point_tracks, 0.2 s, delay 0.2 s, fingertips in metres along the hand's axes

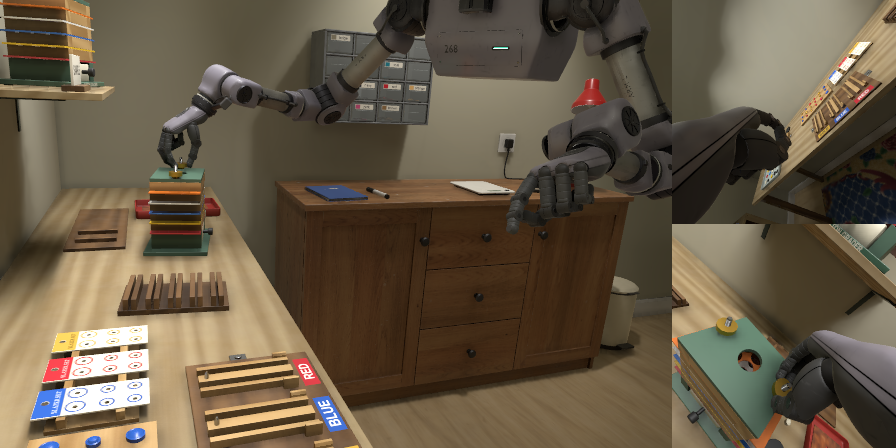R -379 -150 1295, -5 97 25, -89 7 -45, 21, tips 13 28 124, 22 63 124, 5 65 125, -12 43 56, -28 40 50. L 274 20 674, -15 95 -28, 80 28 52, 0, tips 32 -78 94, 26 -110 121, 5 -40 64, -11 -38 59, -27 -36 54. Base. Camera 396, 5 -97 -26
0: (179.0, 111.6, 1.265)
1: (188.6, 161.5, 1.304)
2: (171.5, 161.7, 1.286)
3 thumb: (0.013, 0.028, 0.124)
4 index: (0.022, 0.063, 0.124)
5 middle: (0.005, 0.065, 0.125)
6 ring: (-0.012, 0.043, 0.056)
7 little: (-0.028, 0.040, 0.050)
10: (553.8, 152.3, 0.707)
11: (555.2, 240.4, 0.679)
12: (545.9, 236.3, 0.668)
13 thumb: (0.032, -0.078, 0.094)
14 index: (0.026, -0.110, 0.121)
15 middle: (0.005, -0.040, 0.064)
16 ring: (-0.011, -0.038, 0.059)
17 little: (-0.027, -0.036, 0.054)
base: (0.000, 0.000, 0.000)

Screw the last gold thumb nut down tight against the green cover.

0: (178.1, 111.5, 1.264)
1: (184.6, 161.7, 1.296)
2: (173.7, 161.3, 1.293)
3 thumb: (0.018, 0.045, 0.119)
4 index: (0.022, 0.060, 0.123)
5 middle: (0.005, 0.057, 0.122)
7 little: (-0.027, 0.040, 0.051)
10: (553.5, 152.2, 0.707)
11: (554.8, 240.3, 0.679)
12: (545.5, 236.2, 0.668)
14 index: (0.027, -0.110, 0.121)
15 middle: (0.005, -0.040, 0.065)
